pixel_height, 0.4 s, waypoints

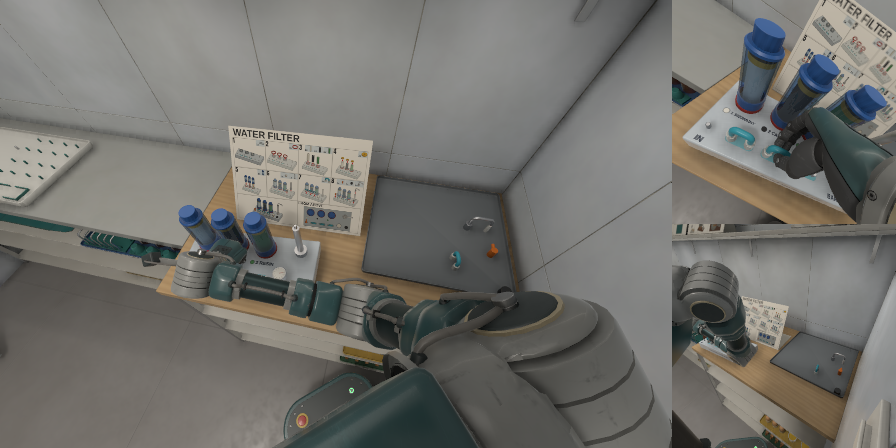R -291 643 299, -19 98 -1, 15 4 99, 7, tips 15 34 124, 23 56 125, 6 56 125, -10 43 56, -22 42 51. Base. Head -27 56. Camera 738, 0 83 56, 100 0 0

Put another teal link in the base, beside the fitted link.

R223264109501501487506t500497500i500503500m500503500r500500500l501499500 B500500500 E500500
